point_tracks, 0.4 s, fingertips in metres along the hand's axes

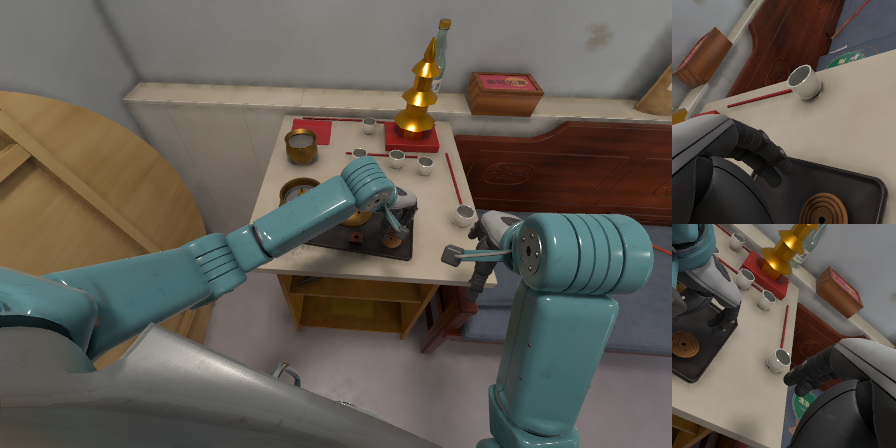R 222 62 455, 0 61 79, 35 -74 57, 96, tips 15 -12 123, 21 106 124, 4 106 125. L 133 5 650, 0 61 79, -71 55 -43, 59, tips 15 -9 124, 24 -84 125, 6 -84 125. Base. Camera 588, 0 -61 -79
0: (510.3, 213.9, 0.360)
1: (471.0, 293.5, 0.421)
2: (476.1, 234.0, 0.488)
3 thumb: (0.015, -0.012, 0.123)
4 index: (0.021, 0.106, 0.124)
5 middle: (0.004, 0.106, 0.125)
10: (403.4, 188.3, 0.555)
11: (382.1, 235.3, 0.632)
12: (403.8, 216.0, 0.667)
13 thumb: (0.015, -0.009, 0.124)
14 index: (0.024, -0.084, 0.125)
15 middle: (0.006, -0.084, 0.125)
base: (0.000, 0.000, 0.000)

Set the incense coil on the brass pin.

0: (510.2, 213.8, 0.360)
1: (470.9, 293.4, 0.422)
2: (476.0, 234.0, 0.488)
10: (399.0, 203.7, 0.590)
11: (379.4, 246.4, 0.668)
12: (400.1, 227.4, 0.702)
